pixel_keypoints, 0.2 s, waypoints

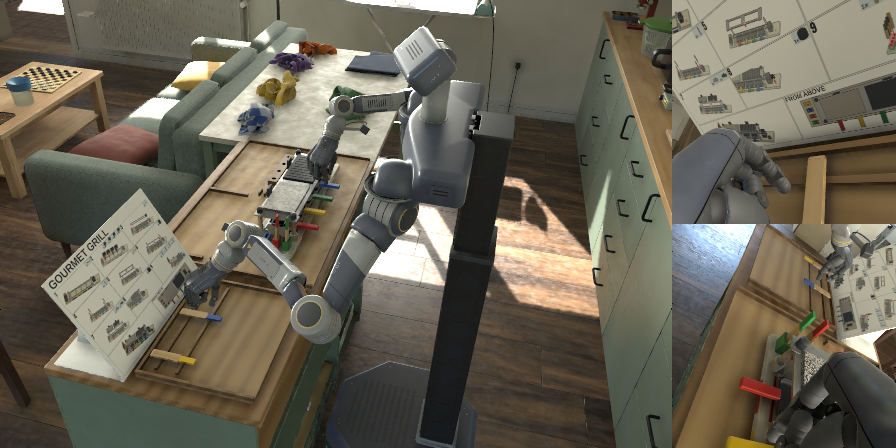R -35 -134 1912, -2 82 58, -51 49 -71, 0, tips 21 44 80, 18 45 123, 6 43 75, -10 40 66, -23 39 59. L -348 206 1580, -5 84 54, 95 -12 27, 19, tips 15 -23 124, 15 -71 126, 6 -43 74, -10 -40 66, -21 -39 59. Base. Camera 1154, 3 -82 -58

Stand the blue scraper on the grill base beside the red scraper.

R489385500t501500499i499503501m500500500r500500500l500501500 L364562499376616498358617501t500500500i500501500m500500500r500500500l499500499 B500500500
